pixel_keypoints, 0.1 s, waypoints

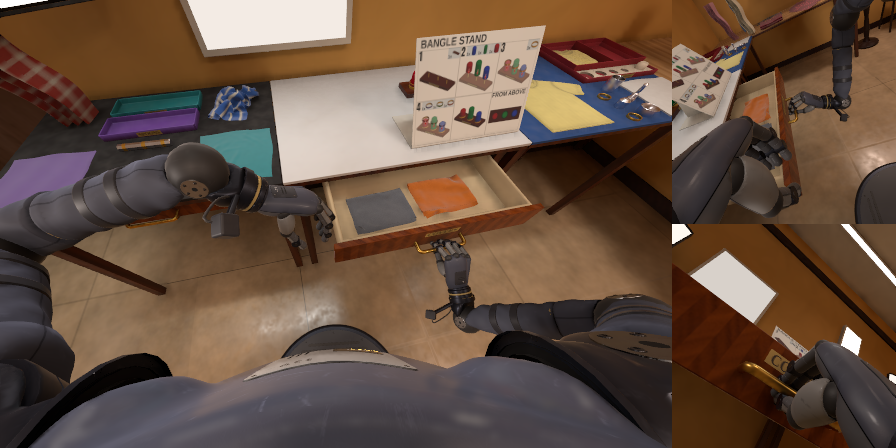R 307 63 695, -20 -65 73, -6 -74 -67, 0, tips 14 43 122, 22 48 124, 5 47 122, -11 49 119, -28 53 110. L -45 30 441, 19 68 71, -91 39 -13, 29, tips 15 -25 124, 21 -69 125, 4 -69 125, -13 -69 122, -28 -71 109. Base. Head -3 58. Camera 1303, 0 -53 -85

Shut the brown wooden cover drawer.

R617562512593521513595515513t507534479i497482490m500497498r500500500l501497499 L456451501t500501500i500499500m500500500r500500500l500500500 B500500500 E502500
